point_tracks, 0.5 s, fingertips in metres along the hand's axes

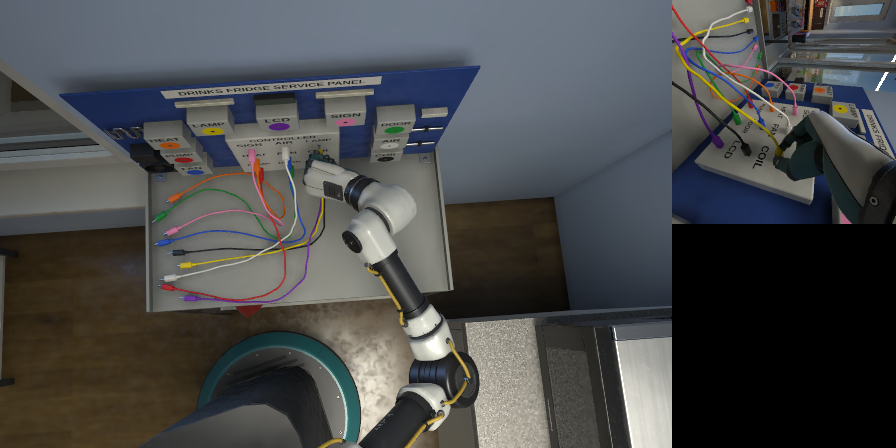R -30 -126 1086, -11 -65 75, -99 12 -5, 1, tips 16 36 125, 16 59 126, 7 45 62, -10 43 55, -22 42 50. Base. Camera 1270, 0 -18 -98
0: (325.9, 196.4, 0.995)
1: (324.9, 159.1, 1.086)
2: (314.6, 160.3, 1.085)
3 thumb: (0.016, 0.036, 0.125)
4 index: (0.016, 0.059, 0.126)
5 middle: (0.007, 0.045, 0.062)
6 ring: (-0.010, 0.043, 0.055)
7 little: (-0.022, 0.042, 0.050)
base: (0.000, 0.000, 0.000)

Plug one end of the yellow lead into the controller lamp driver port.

0: (325.9, 192.6, 0.997)
1: (324.6, 155.4, 1.088)
2: (314.7, 156.6, 1.087)
3 thumb: (0.017, 0.054, 0.118)
4 index: (0.019, 0.041, 0.119)
6 ring: (-0.011, 0.043, 0.056)
